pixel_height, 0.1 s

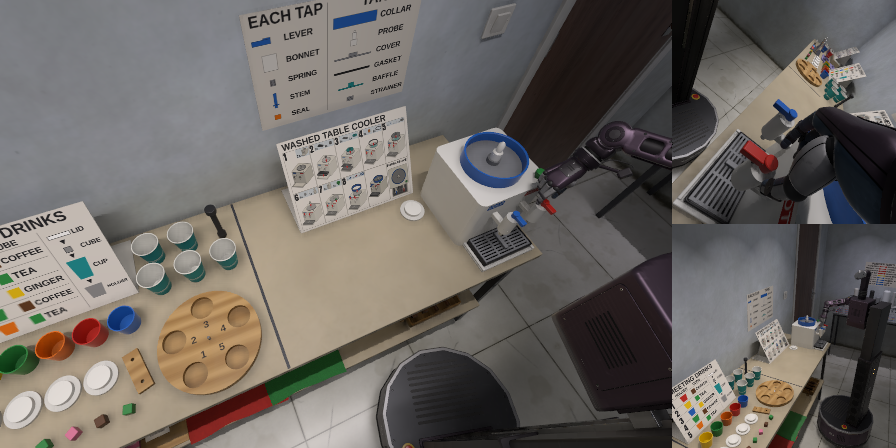R 585 752 561, -2 100 -2, -92 -2 -40, 27, tips 13 12 105, 13 67 106, 5 36 62, -8 34 55, -18 33 50. Base. Camera 988, 2 85 53, 100 -2 0

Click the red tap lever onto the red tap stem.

R556190279500500500502t500498500i500501500m500500499r500500501l500500500 B500500500
